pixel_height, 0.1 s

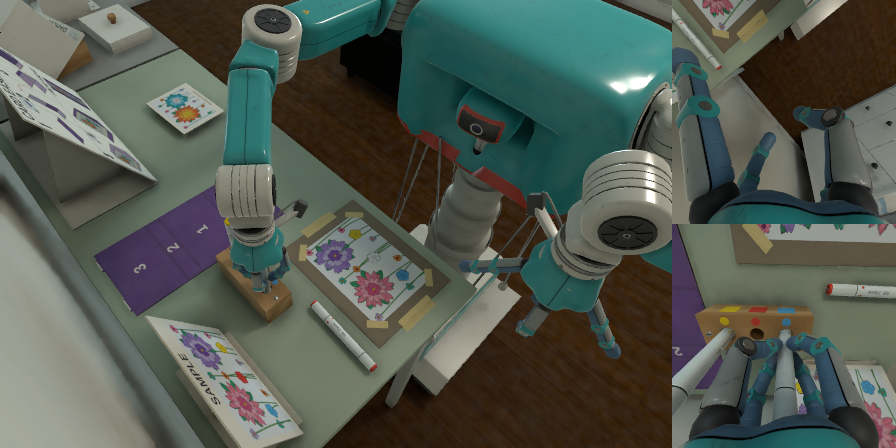R -105 649 372, -1 100 -1, -1 -1 -100, 11, tips 0 -11 122, 13 0 122, 0 13 123, -11 0 123. L 259 501 243, 1 100 0, 59 -1 81, 32, tips 0 23 123, 96 0 109, 0 -23 123, -94 0 110. Base. Camera 740, 2 80 60, 100 -3 0

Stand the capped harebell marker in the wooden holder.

R262274092500500500499t500499500i501500500m500501500r499500500 L525309235500500500500t500500500i501500499m500500500r497500497
